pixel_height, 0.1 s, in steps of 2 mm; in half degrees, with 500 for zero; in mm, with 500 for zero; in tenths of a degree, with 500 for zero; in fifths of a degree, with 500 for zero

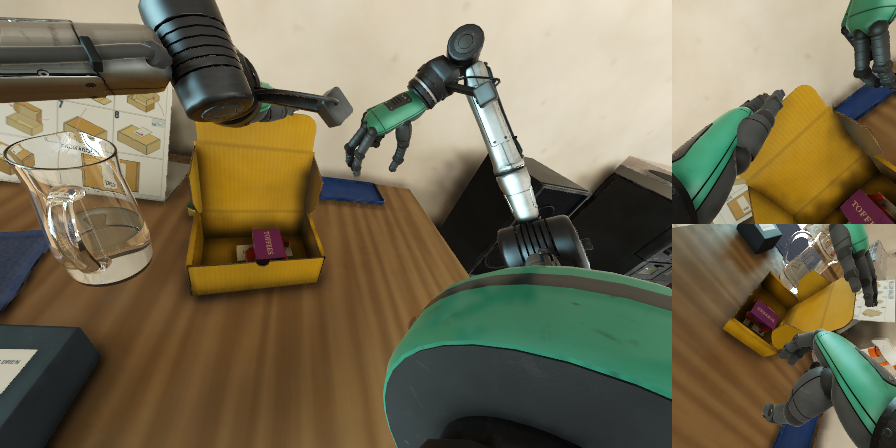R 124 186 455, 10 98 15, -95 14 -28, 65, tips 15 7 125, 24 87 126, 6 86 125, -10 40 66, -21 40 59. L -82 169 385, -2 90 43, 4 43 -90, 29, tips 55 -104 75, 27 -143 97, 5 -153 102, -18 -145 97, -40 -123 85. Base. Head -49 26. Camera 1155, 14 60 79, 97 -23 0

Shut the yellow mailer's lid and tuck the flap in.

R374165484500500500501t500499500i500500500m500500500r500500499l499500500 L261150491500501500501t500500500i500500500m500500500r500501501l500500501 B500500500 E500500
